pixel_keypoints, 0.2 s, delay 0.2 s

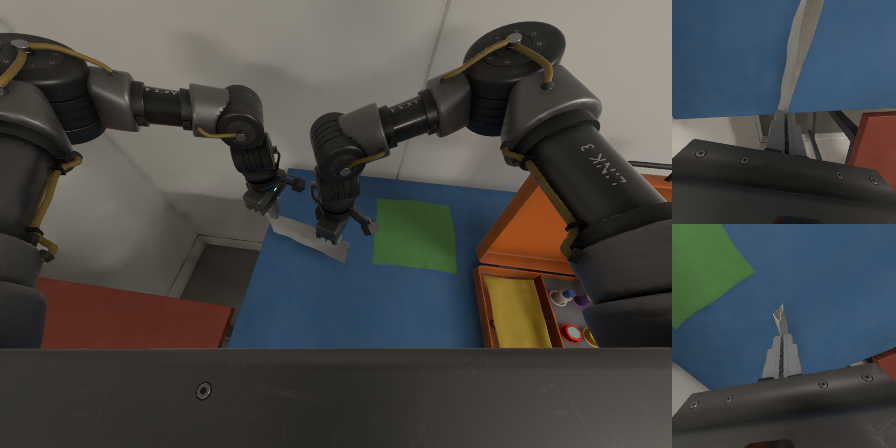R 1 35 630, 0 54 84, -42 76 -49, 2. L -164 -30 672, 0 54 84, -42 76 -49, 2. Base. Head 0 57. Camera 694, 0 -54 -84

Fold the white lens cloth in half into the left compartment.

R487507434490543442488550447 L417452457428500466432494460 B500500500
